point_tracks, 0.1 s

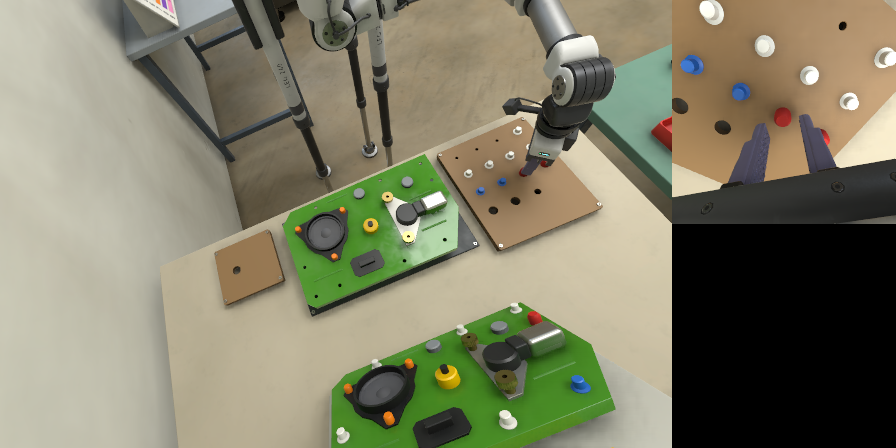R 439 -139 699, 19 39 90, 41 -86 29, 32. Base. Camera 705, -20 -39 -90
0: (552.5, 125.5, 0.591)
1: (526.5, 170.9, 0.691)
2: (531.8, 152.2, 0.706)
base: (0.000, 0.000, 0.000)

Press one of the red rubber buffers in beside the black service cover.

0: (548.6, 131.7, 0.605)
1: (523.7, 175.4, 0.705)
2: (528.9, 157.0, 0.720)
